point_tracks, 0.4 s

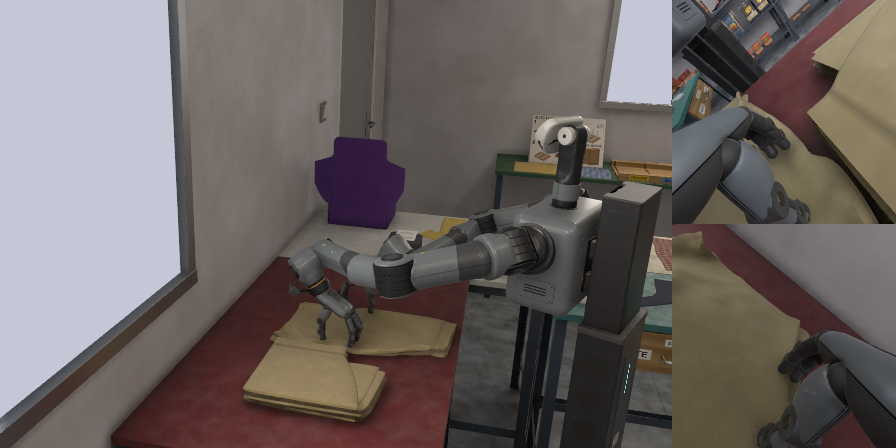R 64 248 2032, -3 95 31, -95 -12 28, 64, tips 17 6 124, 27 87 125, 6 87 125, -16 87 121. L 3 311 1845, -3 95 33, -95 -12 27, 64, tips 17 -6 124, 27 -87 125, 6 -87 125, -16 -87 121. Base. Camera 911, 3 -95 -32
0: (358.1, 268.5, 1.995)
1: (369.9, 307.8, 2.020)
2: (343.1, 303.4, 2.044)
3: (0.017, 0.006, 0.124)
4: (0.027, 0.087, 0.125)
5: (0.006, 0.087, 0.125)
6: (-0.016, 0.087, 0.121)
10: (337.6, 296.9, 1.806)
11: (321.6, 334.4, 1.856)
12: (351.1, 339.6, 1.833)
13: (0.017, -0.006, 0.124)
14: (0.027, -0.087, 0.125)
15: (0.006, -0.087, 0.125)
16: (-0.016, -0.087, 0.121)
base: (0.000, 0.000, 0.000)

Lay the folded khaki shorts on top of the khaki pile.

0: (357.9, 269.8, 1.993)
1: (369.9, 309.2, 2.019)
2: (342.9, 304.7, 2.043)
10: (337.8, 297.9, 1.809)
11: (321.7, 335.2, 1.860)
12: (351.3, 340.5, 1.836)
13: (0.016, -0.006, 0.124)
14: (0.028, -0.087, 0.125)
16: (-0.017, -0.087, 0.121)
